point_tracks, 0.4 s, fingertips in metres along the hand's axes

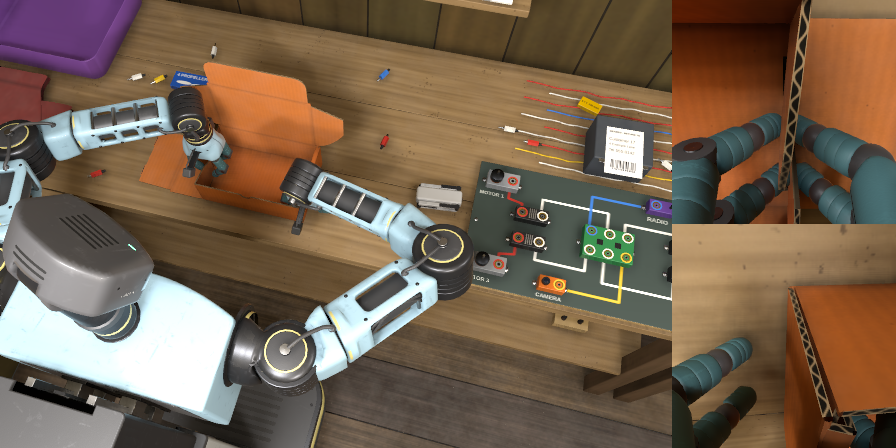R -54 -57 1293, 2 9 100, -97 -24 4, 39, tips 18 -27 131, 19 28 131, -19 27 131, -19 -27 131. L -272 -133 1337, 5 37 93, -96 -23 14, 0, tips 18 6 130, 19 -7 131, -19 -1 129, -19 12 130. Base. Camera 1181, -4 -40 -91
0: (306.0, 188.6, 1.174)
1: (323.0, 200.0, 1.292)
2: (296.9, 193.5, 1.295)
3 thumb: (0.018, -0.027, 0.131)
4 index: (0.019, 0.028, 0.131)
5 middle: (-0.019, 0.027, 0.131)
6 ring: (-0.019, -0.027, 0.131)
10: (199.9, 136.5, 1.226)
11: (209.5, 162.8, 1.338)
12: (217.8, 164.7, 1.335)
13 thumb: (0.018, 0.006, 0.130)
14 index: (0.019, -0.007, 0.131)
15 middle: (-0.019, -0.001, 0.129)
16 ring: (-0.019, 0.012, 0.130)
base: (0.000, 0.000, 0.000)

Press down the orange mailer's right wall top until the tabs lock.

0: (303.8, 158.0, 1.142)
1: (322.0, 183.9, 1.254)
2: (295.6, 177.5, 1.260)
4 index: (0.019, 0.027, 0.131)
10: (200.2, 136.8, 1.227)
11: (209.8, 163.1, 1.340)
12: (218.1, 165.0, 1.337)
13 thumb: (0.018, -0.006, 0.124)
14 index: (0.019, 0.012, 0.120)
15 middle: (-0.019, 0.017, 0.119)
16 ring: (-0.019, -0.007, 0.120)
